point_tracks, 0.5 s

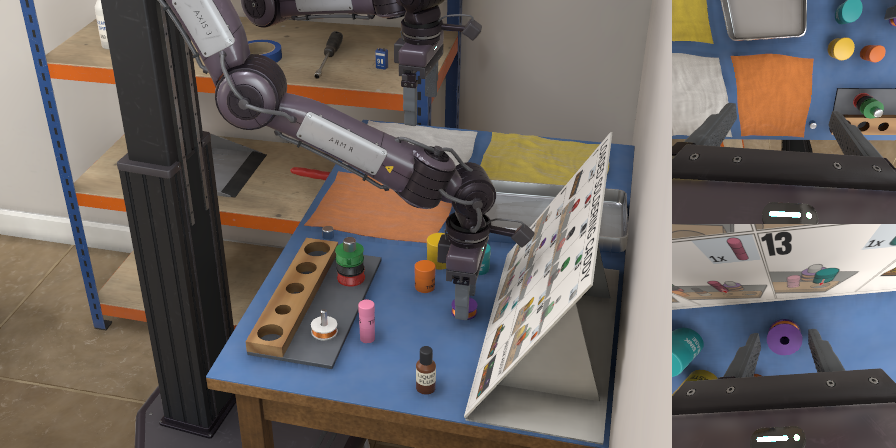R 211 124 1557, 4 84 54, -29 53 -80, 56. L 150 -211 1680, 4 84 54, -37 51 -78, 110. Base. Camera 1755, -4 -84 -54
0: (466.9, 237.5, 1.492)
1: (468.5, 285.4, 1.587)
2: (460.2, 313.0, 1.526)
10: (420.7, 38.2, 1.615)
11: (408.9, 118.7, 1.629)
12: (430.8, 87.8, 1.730)
base: (0.000, 0.000, 0.000)

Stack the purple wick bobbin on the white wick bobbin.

0: (466.1, 243.1, 1.497)
1: (467.8, 291.0, 1.591)
2: (459.8, 317.6, 1.533)
10: (420.7, 38.2, 1.615)
11: (408.9, 118.6, 1.630)
12: (430.9, 87.8, 1.731)
